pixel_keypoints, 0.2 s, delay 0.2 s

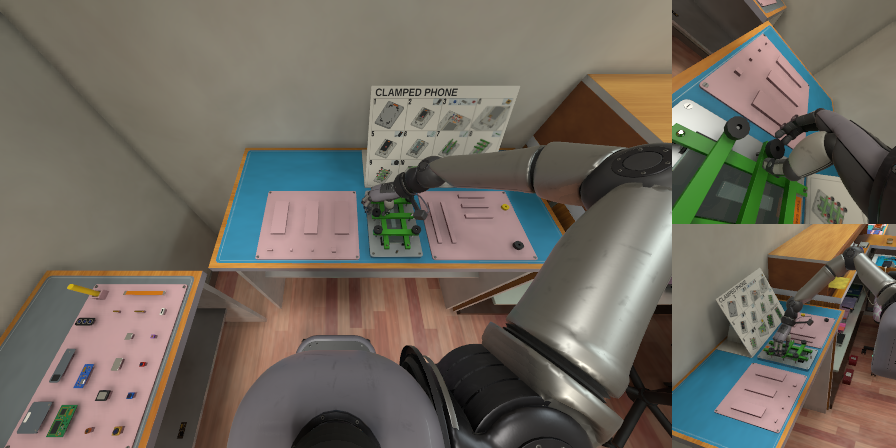R 118 -36 656, 1 51 86, -96 -23 14, 30, tips 12 17 105, 20 60 105, 5 60 105, -8 34 55. Base. Head 0 59. Camera 602, 0 -52 -86

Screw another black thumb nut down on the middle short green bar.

R547440501545475516535486484t500500500i500500500m500500500r500500501 B500500500
